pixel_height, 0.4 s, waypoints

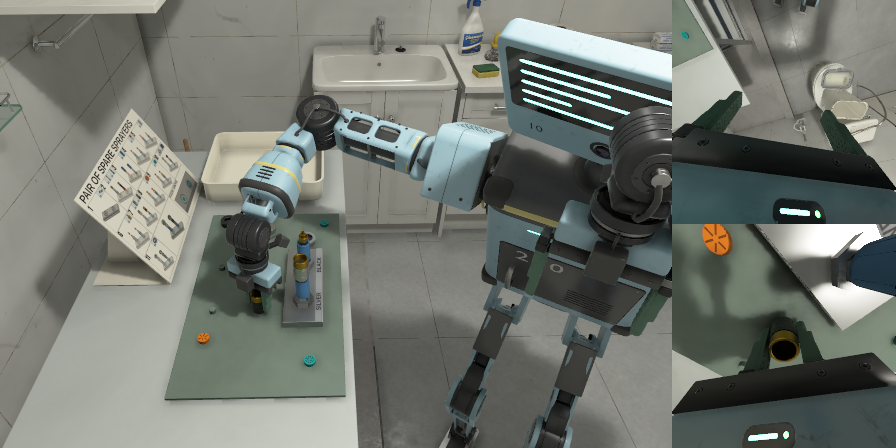R -178 876 771, 0 100 0, 87 0 -50, 34. L 296 462 404, 0 100 0, 85 0 -52, 110. Base. Camera 912, 0 64 77, 100 0 0

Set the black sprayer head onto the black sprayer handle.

R261286076500480500496 L583301450500500500500 B500500500
